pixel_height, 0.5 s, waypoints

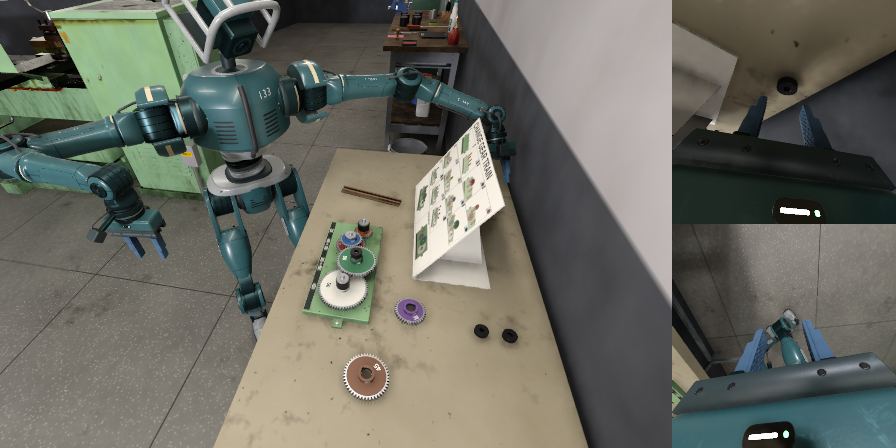R -469 576 565, 0 100 0, -100 0 9, 50. L 520 636 925, 12 83 -55, 98 0 20, 46. Base. Camera 687, -2 66 75, 100 3 0

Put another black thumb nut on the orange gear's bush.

R151252111 L495188019 B500500500
